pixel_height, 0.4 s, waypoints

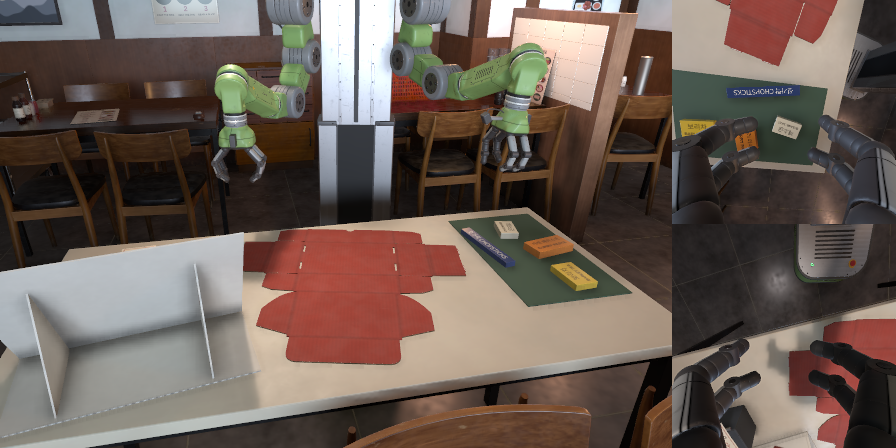R -263 462 1238, 0 100 1, 100 0 -4, 65, tips 18 -46 147, 18 35 137, -18 35 137, -18 -35 137. L 421 409 1179, -11 99 0, -28 -3 96, 65, tips 18 46 147, 18 -35 136, -18 -35 136, -18 35 136. Base. Camera 622, 0 44 90, 100 1 0

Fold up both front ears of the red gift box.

R247181159500500496476t500517484i500491494m500491494r500508494 L487169212493556504476t500482484i500508495m500508495r500492495
